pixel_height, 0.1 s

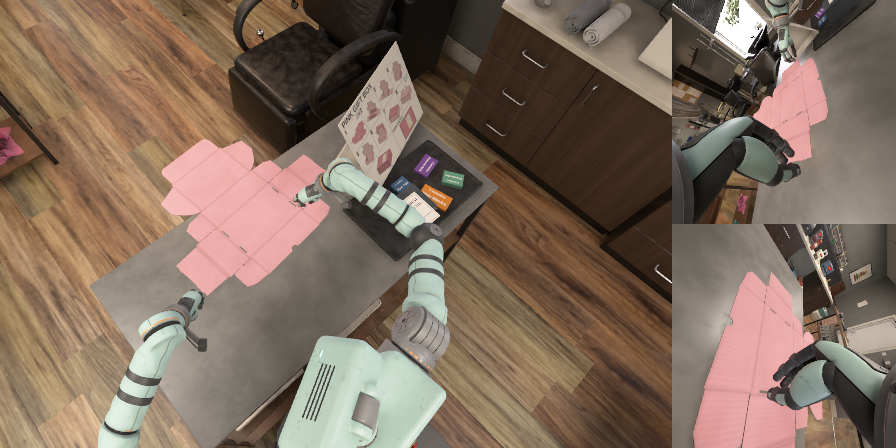R -39 1158 679, -5 96 27, -97 1 -24, 9, tips 13 28 105, 18 50 105, 3 50 106. L -302 1072 309, -10 99 3, -18 1 -98, 9, tips 13 -28 105, 18 -50 105, 3 -50 105. Base. Camera 1252, 4 89 46, 100 -4 0

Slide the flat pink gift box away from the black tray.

R307204083491490492499t500500500i500500500m500500500 L209296158499506502499t500500499i500500501 B500500500
